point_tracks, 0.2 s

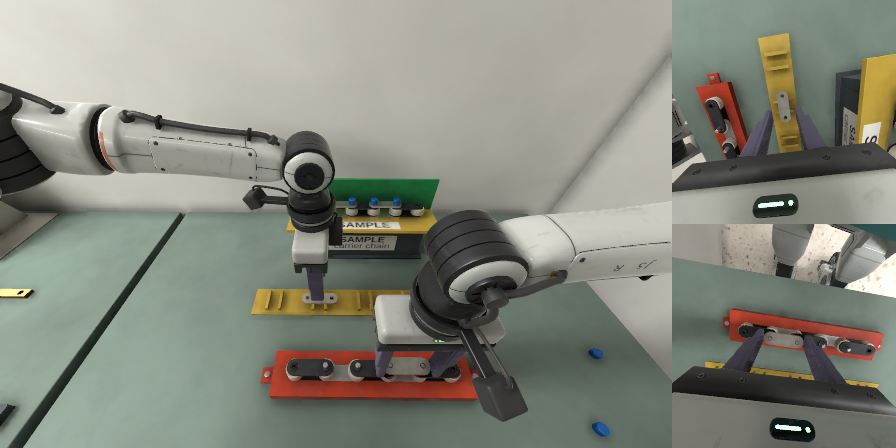R 110 218 380, 0 74 68, -100 0 -1, 74. L -35 114 483, 0 74 68, 1 -68 74, 42. Base. Camera 483, 0 -74 -68
0: (426.9, 330.0, 0.299)
1: (437.5, 364.8, 0.381)
2: (376.5, 365.0, 0.380)
10: (313.5, 239.0, 0.402)
11: (318.1, 268.9, 0.505)
12: (316.2, 296.0, 0.460)
base: (0.000, 0.000, 0.000)

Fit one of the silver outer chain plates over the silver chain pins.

0: (425.9, 331.9, 0.302)
1: (432.3, 365.9, 0.384)
2: (380.5, 366.2, 0.383)
10: (313.5, 238.9, 0.401)
11: (318.1, 268.8, 0.505)
12: (316.1, 295.9, 0.460)
